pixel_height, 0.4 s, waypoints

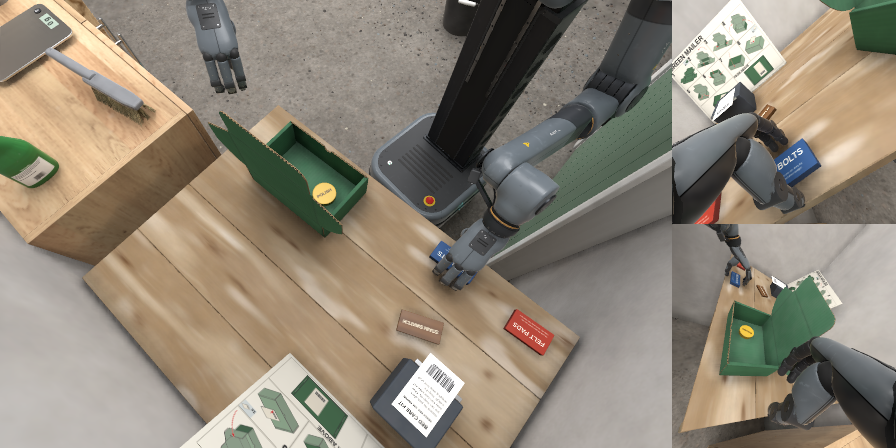R -216 546 520, -7 100 0, 25 1 -97, 40, tips 17 19 123, 26 75 125, 6 75 125, -15 75 121. L 238 732 180, 1 100 0, 64 -1 77, 68, tips 16 -5 124, 27 -89 125, 6 -89 124, -16 -90 121. Base. Camera 754, -2 94 34, 100 2 0

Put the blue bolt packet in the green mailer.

R234073208500500500499t500500500i500500500m500500500r500501500 L451259013500500500501t500500500i500499500m500500500r500500500 B500500500
